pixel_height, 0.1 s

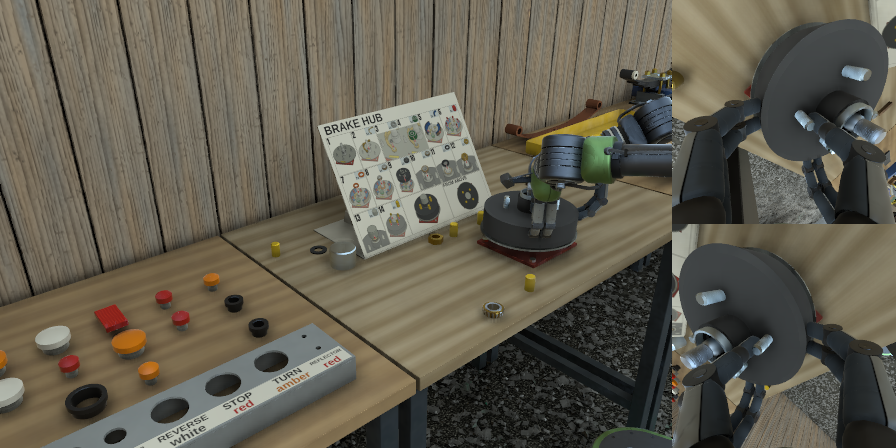R 463 524 1153, -38 92 6, 92 38 -12, 47, tips 0 -34 144, 12 30 147, -12 30 146. L 380 523 1091, 4 93 38, 13 -38 92, 48, tips 0 34 144, 12 -31 146, -12 -31 146. Base. Camera 618, -2 43 90, 100 5 0

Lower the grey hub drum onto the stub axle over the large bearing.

R566205093501500502486t500512497i500491498m500491498 L535220093502500500486t500488497i500509498m500509498 B500500500
